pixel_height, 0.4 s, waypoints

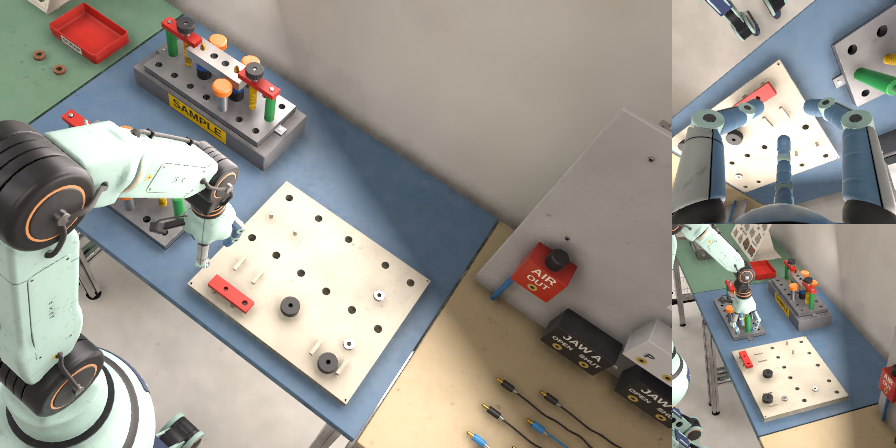R -83 1022 521, -1 100 0, 15 0 99, 52, tips 0 -34 147, 30 17 147, -29 17 146. Base. Camera 1149, 14 86 50, 99 -16 0

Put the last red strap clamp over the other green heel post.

R233279068500549499501i500501500m499501500 B500500500
